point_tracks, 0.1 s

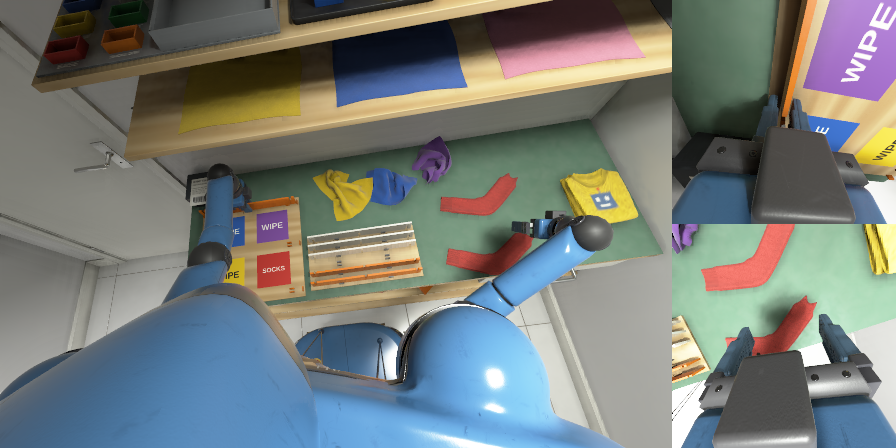R 559 8 866, 13 -5 99, 99 2 -13, 94. L -333 -66 1162, 11 38 92, 11 91 -39, 20. Base. Camera 1044, -11 -38 -92
0: (559.4, 228.7, 0.747)
1: (512.5, 225.3, 0.873)
2: (556.1, 226.2, 0.858)
10: (233.6, 190.3, 1.052)
11: (246.8, 210.1, 1.154)
12: (246.8, 200.7, 1.170)
base: (0.000, 0.000, 0.000)

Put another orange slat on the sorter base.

0: (559.4, 228.7, 0.747)
1: (512.5, 225.3, 0.873)
2: (556.1, 226.3, 0.858)
10: (231.8, 188.2, 1.039)
11: (245.3, 208.4, 1.141)
12: (245.4, 198.9, 1.157)
